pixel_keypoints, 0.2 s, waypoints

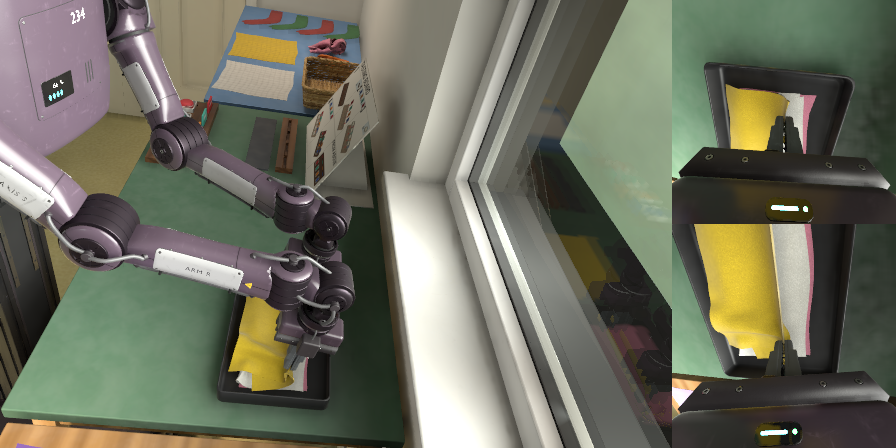R -82 253 967, -37 73 58, 93 29 23, 2. L -83 142 1108, -37 73 57, 93 29 23, 2. Base. Camera 846, 16 -77 -61

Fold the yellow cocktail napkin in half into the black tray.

R483648506455706506464709504 L484543505467603504460600505 B500500500
